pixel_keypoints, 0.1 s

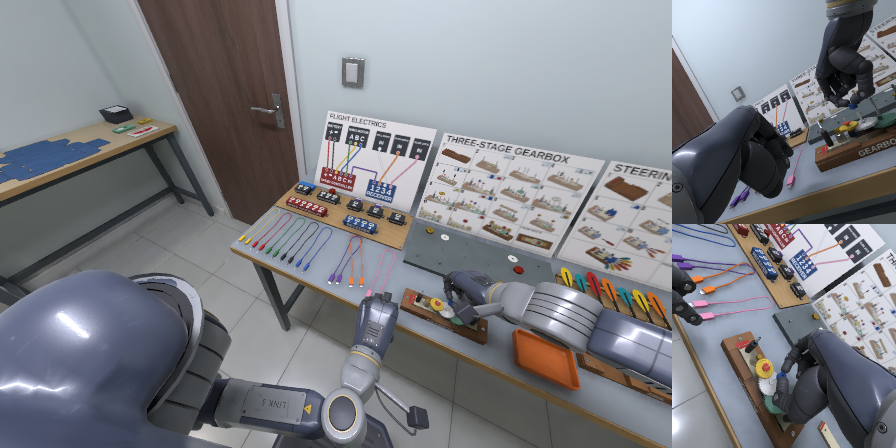R 271 185 527, -2 69 72, -9 -72 69, 1, tips 18 34 106, 19 56 108, 7 44 63, -10 42 56, -22 41 51. L 130 193 521, 39 0 92, -19 98 9, 0, tips 21 -44 80, 18 -48 125, 6 -43 74, -10 -40 66, -22 -38 60. Base. Camera 574, 0 -71 -70

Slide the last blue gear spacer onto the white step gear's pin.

R635578512613621515610613505t500504498i501495498m500500500r500500500l500500500 L544656500t501499501i499499501m500500501r500500500l500500501 B500500500
